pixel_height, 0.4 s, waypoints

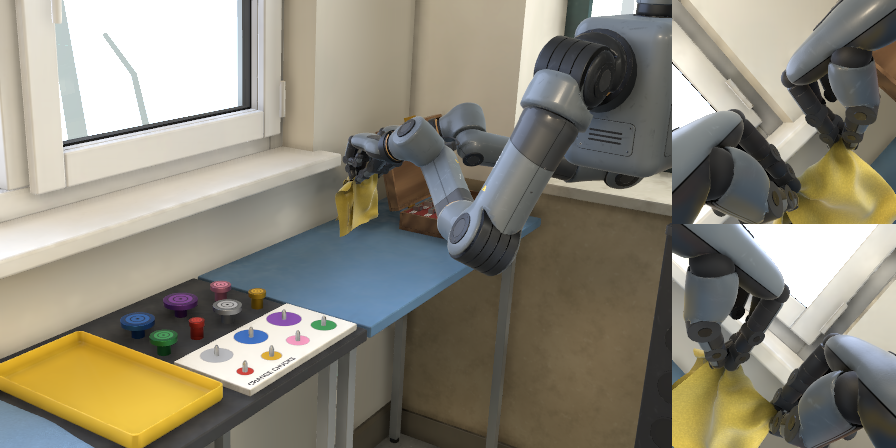R 100 450 1829, -50 86 14, -83 -51 21, 0, tips 15 38 124, 24 51 125, 6 45 121, -14 43 56. L 61 446 1762, -33 85 40, 51 52 -68, 0, tips 15 -39 123, 24 -49 125, 6 -51 123, -14 -43 57. Base. Camera 618, 1 30 95, 100 -3 0

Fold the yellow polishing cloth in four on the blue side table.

R357167164503500504500t507539479i498476488m500489493r500500500 L339172169502500504500t509460477i498522488m500516489r500500500 B500500500
